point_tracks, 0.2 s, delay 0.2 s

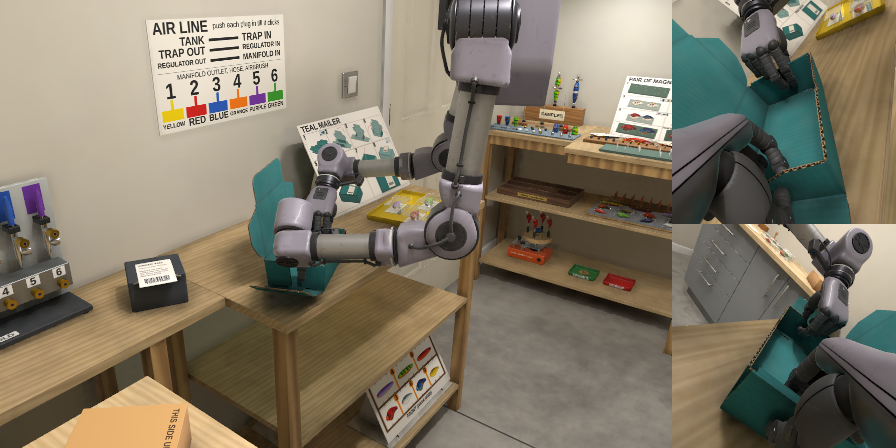R -31 41 1481, -6 96 27, -25 25 -93, 4, tips 16 32 124, 21 51 125, 5 52 124, -12 43 54, -28 40 51. L -78 124 1299, 4 91 42, 18 40 -90, 0, tips 14 -38 108, 21 -50 109, 5 -45 63, -12 -43 56, -28 -40 51. Base. Camera 638, 0 -93 -38
0: (325.4, 194.1, 1.448)
1: (324.4, 237.5, 1.492)
2: (321.8, 240.0, 1.469)
3: (0.016, 0.032, 0.124)
4: (0.021, 0.051, 0.125)
5: (0.005, 0.052, 0.124)
6: (-0.012, 0.043, 0.054)
7: (-0.028, 0.040, 0.051)
10: (297.2, 229.6, 1.248)
11: (301.5, 278.9, 1.290)
12: (300.4, 274.6, 1.308)
13: (0.014, -0.038, 0.108)
14: (0.021, -0.050, 0.109)
15: (0.005, -0.045, 0.063)
16: (-0.012, -0.043, 0.056)
17: (-0.028, -0.040, 0.051)
base: (0.000, 0.000, 0.000)

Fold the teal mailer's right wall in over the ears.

0: (325.2, 194.8, 1.450)
1: (325.2, 238.4, 1.491)
2: (323.0, 240.5, 1.472)
3: (0.018, 0.053, 0.117)
4: (0.020, 0.043, 0.121)
5: (0.005, 0.044, 0.120)
6: (-0.012, 0.043, 0.056)
10: (297.8, 230.5, 1.249)
11: (302.2, 279.7, 1.290)
12: (301.2, 275.4, 1.308)
13: (0.018, -0.053, 0.099)
14: (0.020, -0.036, 0.098)
16: (-0.012, -0.042, 0.056)
17: (-0.027, -0.040, 0.051)
